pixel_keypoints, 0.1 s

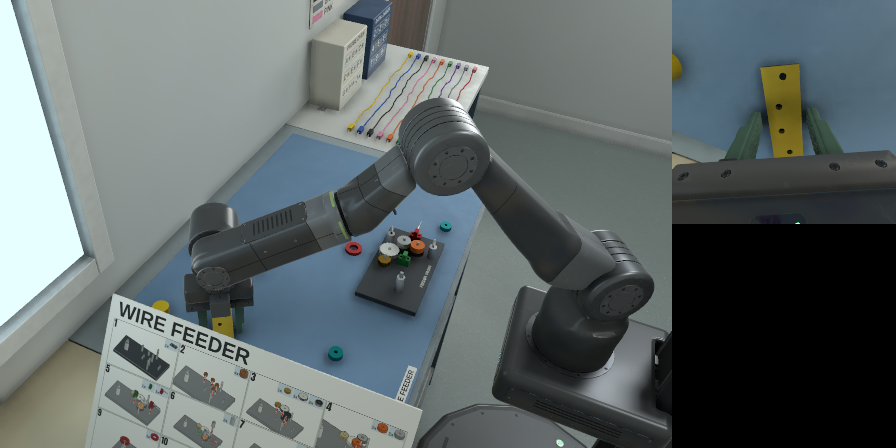R -203 186 1030, -7 76 64, 98 -7 20, 48. Base. Camera 1688, 7 -76 -64

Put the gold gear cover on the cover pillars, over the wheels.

R382584500374656502398652497 B500500500
